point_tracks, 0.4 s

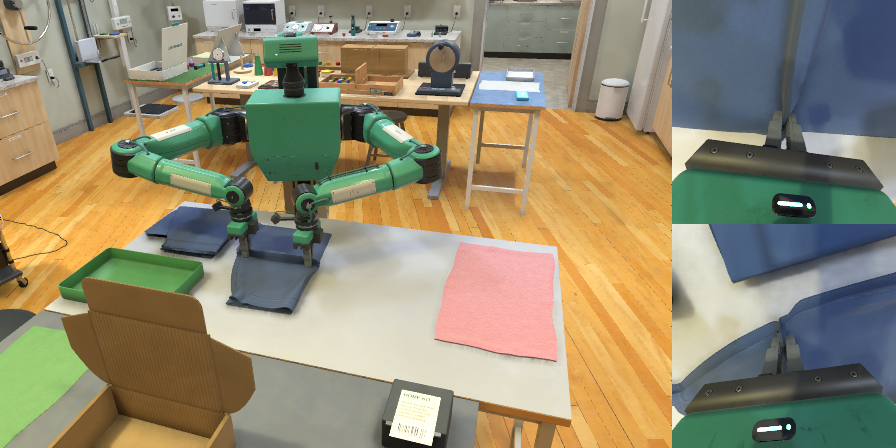R -278 89 1629, 4 88 47, 30 -46 84, 8. L -80 114 1568, 3 88 47, 30 -45 84, 8. Base. Camera 854, -3 -88 -47
0: (241.0, 217.3, 1.572)
1: (243.6, 253.7, 1.617)
2: (247.7, 249.2, 1.640)
10: (305.9, 225.6, 1.512)
11: (309.8, 258.5, 1.580)
12: (306.6, 263.2, 1.557)
base: (0.000, 0.000, 0.000)

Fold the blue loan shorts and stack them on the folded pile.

0: (241.1, 217.5, 1.573)
1: (243.7, 253.7, 1.619)
2: (247.3, 249.6, 1.640)
10: (306.0, 225.8, 1.512)
11: (309.9, 258.8, 1.578)
12: (306.8, 263.4, 1.556)
